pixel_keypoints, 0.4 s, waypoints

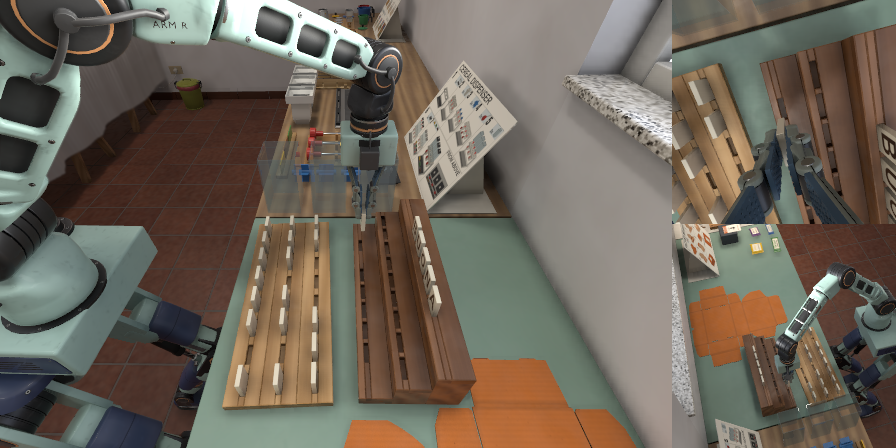R 58 -32 663, 1 73 69, 100 -1 -1, 7. Base. Camera 580, -2 -73 -69

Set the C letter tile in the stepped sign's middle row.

R552392575542463567552462566 B500500500
